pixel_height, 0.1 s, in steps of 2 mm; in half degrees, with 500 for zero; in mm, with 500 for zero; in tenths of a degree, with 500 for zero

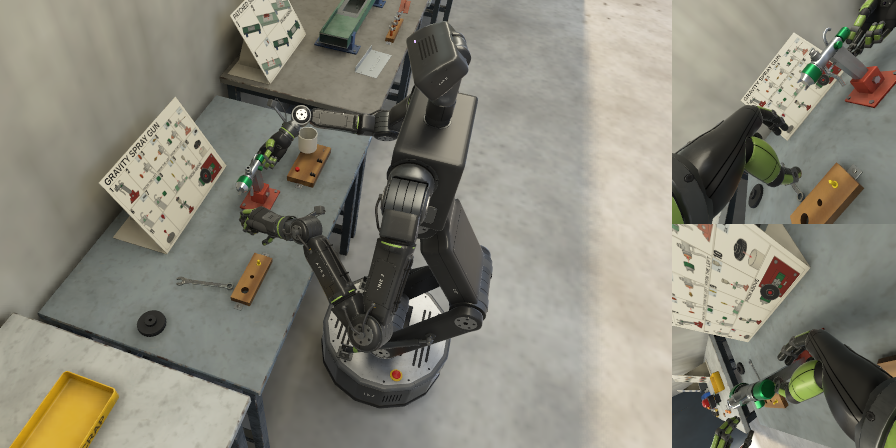R -188 1143 1188, -31 1 -95, -57 80 19, 27, tips 14 30 123, 23 72 125, 6 72 125, -10 40 66, -22 39 60. L -165 1116 885, -41 90 12, 71 40 -58, 62, tips 15 -8 124, 24 -85 126, 7 -86 125, -10 -40 66, -21 -39 60. Base. Camera 2042, 4 77 64, 100 -6 0

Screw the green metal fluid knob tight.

R258160459505500518507t496492501m500500500r500500499l500500500 L255231463500500500501t500500500m500500500r500500500l500500500 B500500500
